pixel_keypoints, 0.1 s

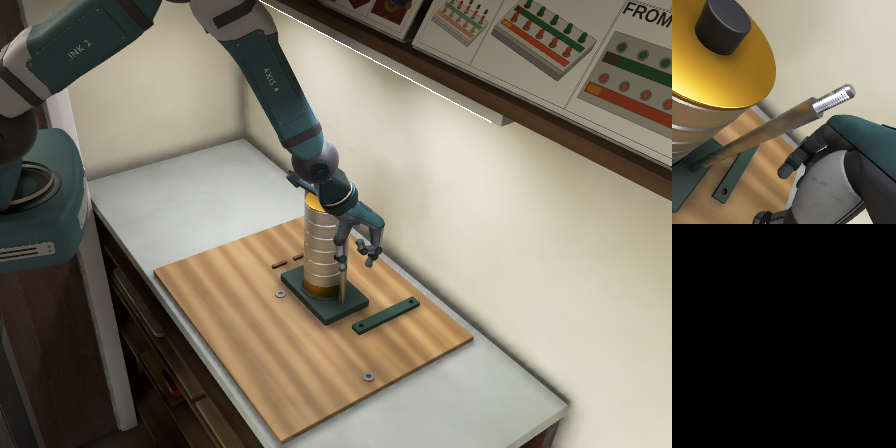R 38 70 1212, -10 92 39, 87 -10 48, 24, tips 15 20 124, 15 74 125, 6 43 74. Base. Camera 928, 3 -82 -57

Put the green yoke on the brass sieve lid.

R525502524507596516529589521t500500500i500500500m500500500 B500500500
